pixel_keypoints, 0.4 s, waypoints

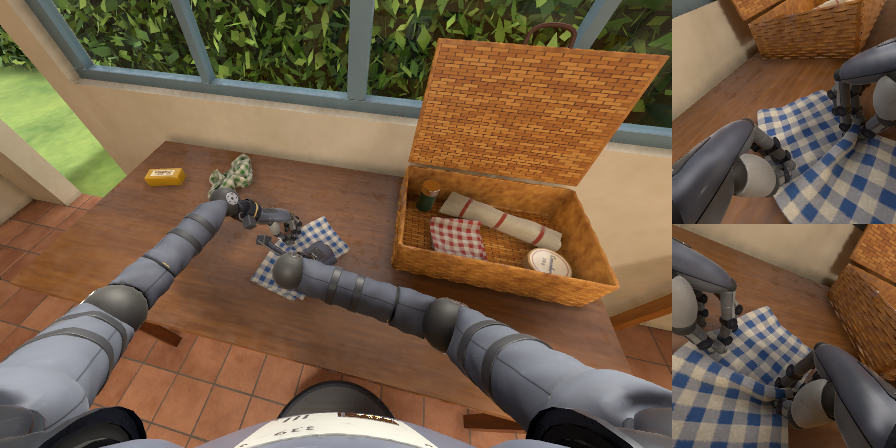R -66 115 733, -14 49 86, 62 -63 47, 6, tips 12 40 123, 23 49 125, 4 72 124, -12 56 121, -28 88 109. L -144 51 780, 21 77 60, -80 48 -35, 1, tips 13 -48 122, 21 -54 126, 4 -74 124, -12 -94 122, -28 -62 109. Base. Head 0 52. Camera 665, 0 -62 -79

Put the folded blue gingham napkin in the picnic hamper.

R481534497474562502478556496t504512496i497489495m500499500r500501500l500500500 L438473484450522490453519486t502503502i500505499m500502501r500505500l500505500 B500500500 E499500
